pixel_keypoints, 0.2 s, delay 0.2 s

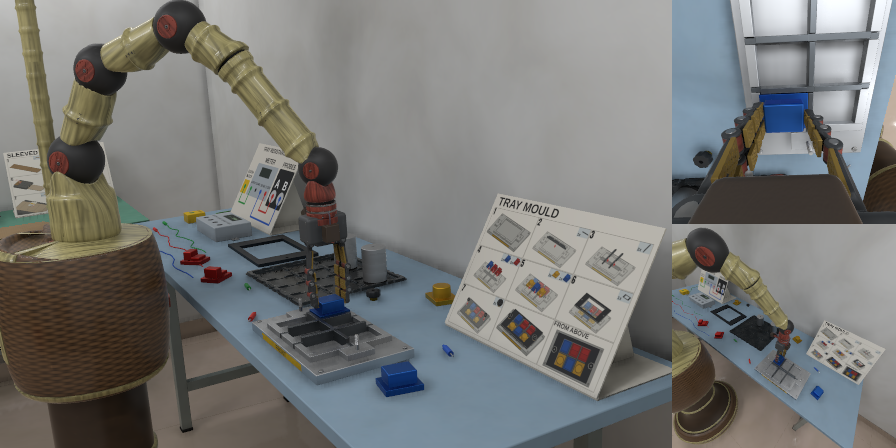R -16 152 1539, 7 97 24, -89 17 -43, 53. Base. Camera 1376, -7 -97 -23

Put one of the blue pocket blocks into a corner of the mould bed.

R487530501504605500479615503 B500500500
